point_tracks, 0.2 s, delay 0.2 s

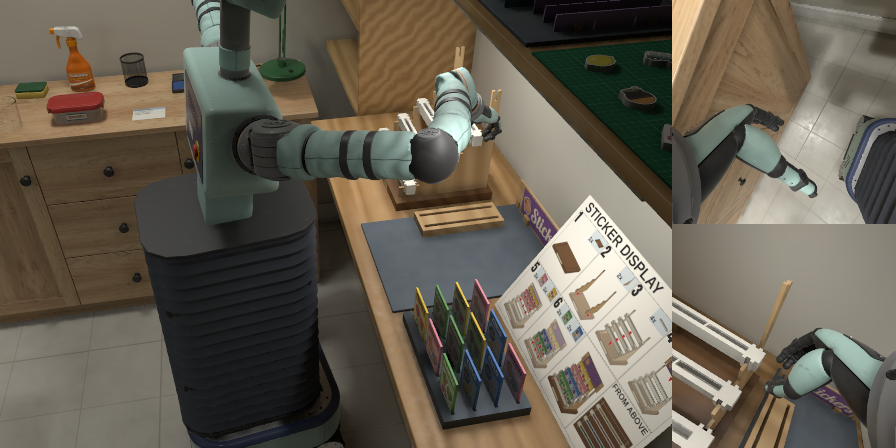R 325 -204 1511, -7 53 85, 98 -11 15, 29, tips 13 19 105, 17 60 106, 3 60 106. L -315 -188 2013, -6 100 6, -10 5 -99, 81, tips 13 10 103, 18 -89 104, 3 -90 105. Base. Camera 1844, -1 -79 -62
0: (490.0, 98.6, 1.409)
1: (466.1, 135.3, 1.507)
2: (486.2, 133.4, 1.515)
3: (0.013, 0.019, 0.105)
4: (0.017, 0.060, 0.106)
5: (0.003, 0.060, 0.106)
10: (234.3, 122.5, 2.006)
11: (228.1, 161.0, 1.963)
12: (236.4, 162.5, 2.063)
13: (0.013, 0.010, 0.103)
14: (0.018, -0.089, 0.104)
15: (0.003, -0.090, 0.105)
base: (0.000, 0.000, 0.000)

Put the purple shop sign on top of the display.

0: (528.1, 139.1, 1.363)
1: (498.1, 165.0, 1.471)
2: (518.6, 162.7, 1.479)
5: (0.003, 0.060, 0.105)
10: (234.3, 122.4, 2.006)
11: (228.1, 161.0, 1.963)
12: (236.4, 162.4, 2.063)
